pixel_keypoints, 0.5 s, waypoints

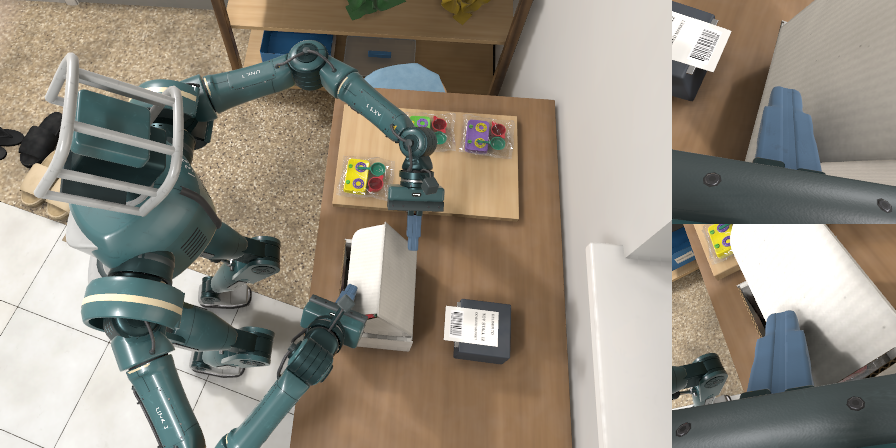R 29 133 1132, 34 -46 82, 92 35 -19, 0. L 159 42 1191, -2 98 19, -100 -3 4, 0. Base. Camera 1319, -3 -40 -92

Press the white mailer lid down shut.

R492655504509598504518604504 L566458504560542504569543504 B499500500
